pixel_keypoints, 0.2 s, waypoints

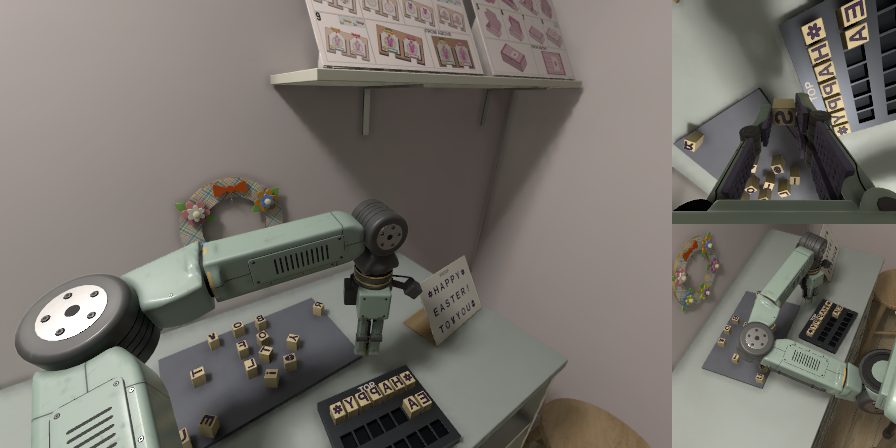R 58 221 545, -2 89 46, 1 46 -89, 23. Base. Camera 532, 0 -91 -41

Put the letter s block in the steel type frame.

R555629412545696405549711441 B500500500
